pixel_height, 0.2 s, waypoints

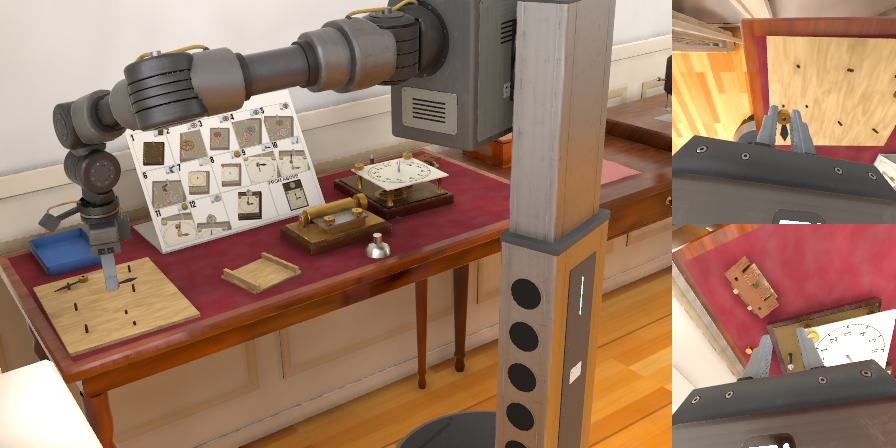R 163 587 2008, 1 100 1, 46 0 -89, 35. L -425 631 1272, -1 100 0, -32 0 95, 18. Base. Camera 738, -2 39 92, 100 5 0

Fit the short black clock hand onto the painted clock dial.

R411121151500500500500 L130261127500500499483 B500500500
